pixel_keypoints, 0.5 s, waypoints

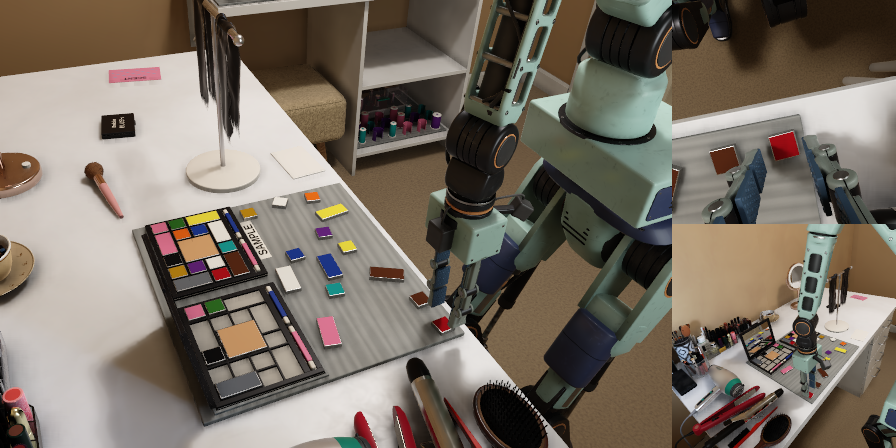R 166 119 966, -4 79 61, 49 55 -68, 38. Base. Camera 732, 5 -79 -61

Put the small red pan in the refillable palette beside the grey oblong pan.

R621545517597617516619654516 B500500500
